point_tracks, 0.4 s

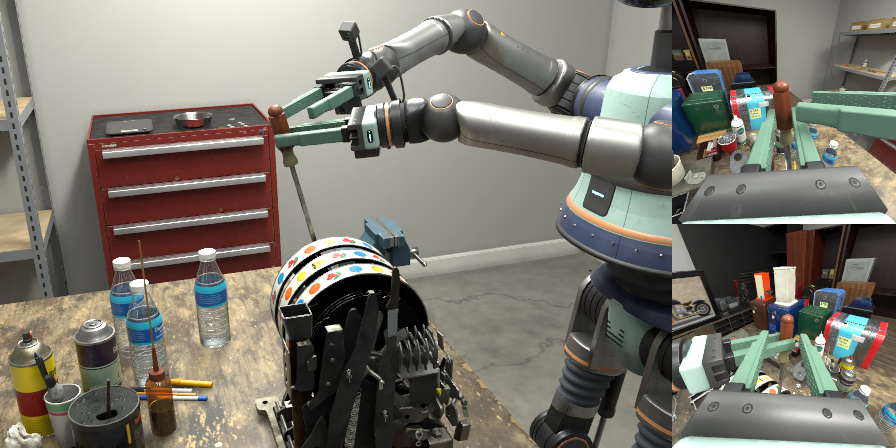R -52 -167 1028, -56 45 -69, -80 -7 60, 45. L -74 -127 1007, -98 9 18, 12 -45 88, 22. Camera 1540, -2 -94 -35
0: (344.3, 85.1, 1.111)
1: (316.8, 109.7, 1.009)
2: (283.3, 110.9, 1.047)
10: (366.0, 126.1, 0.986)
11: (287.0, 130.9, 1.026)
12: (281.9, 140.7, 0.989)

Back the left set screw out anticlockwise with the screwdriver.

0: (344.3, 85.1, 1.112)
1: (316.8, 109.7, 1.009)
2: (283.3, 110.9, 1.048)
10: (365.4, 125.6, 0.988)
11: (285.3, 132.6, 1.018)
12: (282.8, 137.4, 1.000)
